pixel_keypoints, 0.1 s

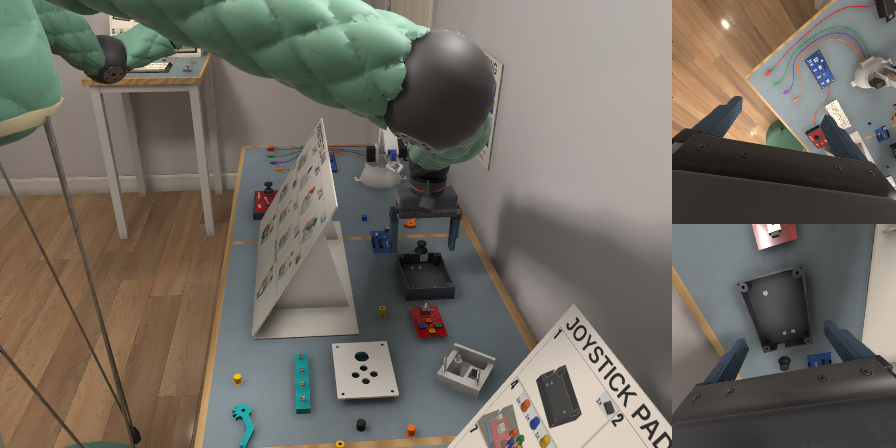R 175 41 1196, 0 87 49, -100 4 -6, 106. L -149 -487 1645, 0 86 50, 70 36 -62, 110. Base. Camera 1503, 0 -87 -49

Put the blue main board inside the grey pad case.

R576425528603502526542505527 L443169500 B500500500
